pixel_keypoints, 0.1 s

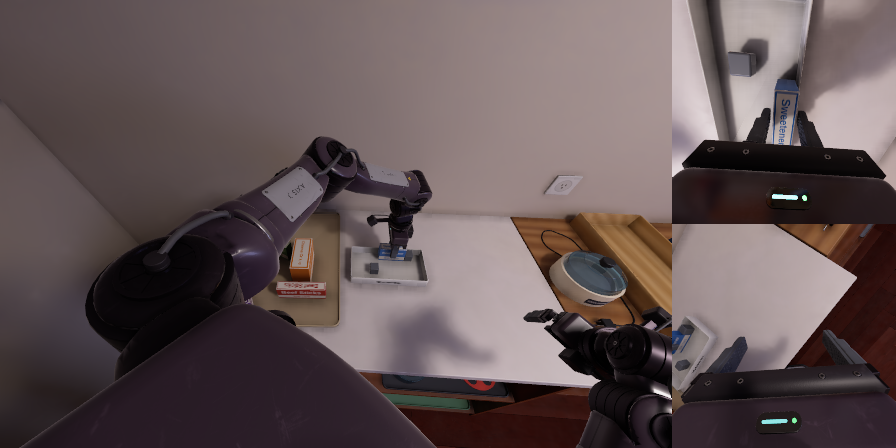R 454 241 506, 23 33 91, 61 68 -40, 110. L 194 86 847, 1 68 73, 6 -73 68, 38. Base. Head 47 47. Camera 735, 0 -68 -74

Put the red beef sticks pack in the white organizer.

R763685501 L562500497 B500500500
